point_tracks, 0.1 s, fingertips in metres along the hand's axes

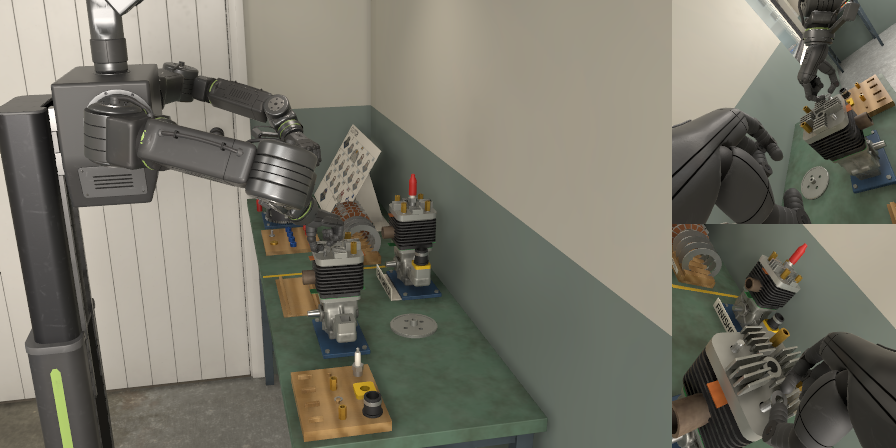R -19 54 1485, 13 89 43, 75 -38 55, 4, tips 14 26 90, 15 49 91, 6 37 54, -8 35 49, -18 34 45. L -75 -114 1693, 18 98 7, -50 3 86, 18, tips 14 -18 90, 14 -60 91, 5 -36 62, -8 -34 55, -18 -32 50. Base. Camera 776, -2 -94 -34
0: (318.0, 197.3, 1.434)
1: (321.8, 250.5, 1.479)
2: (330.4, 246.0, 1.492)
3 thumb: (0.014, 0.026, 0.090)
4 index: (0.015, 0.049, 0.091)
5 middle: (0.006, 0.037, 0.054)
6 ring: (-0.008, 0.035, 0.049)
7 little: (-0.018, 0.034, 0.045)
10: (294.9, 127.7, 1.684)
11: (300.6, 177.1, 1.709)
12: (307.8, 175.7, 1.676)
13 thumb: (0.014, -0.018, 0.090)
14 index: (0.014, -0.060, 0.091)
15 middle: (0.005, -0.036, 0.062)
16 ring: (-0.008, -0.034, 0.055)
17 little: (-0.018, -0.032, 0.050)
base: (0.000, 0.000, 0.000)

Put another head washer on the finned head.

0: (317.7, 198.0, 1.435)
1: (322.3, 250.7, 1.481)
2: (329.4, 247.0, 1.492)
3 thumb: (0.014, 0.031, 0.088)
4 index: (0.016, 0.046, 0.090)
5 middle: (0.006, 0.037, 0.055)
6 ring: (-0.008, 0.034, 0.049)
10: (295.0, 127.7, 1.684)
11: (300.6, 177.1, 1.710)
12: (307.9, 175.8, 1.676)
15 middle: (0.005, -0.037, 0.062)
17 little: (-0.017, -0.033, 0.050)
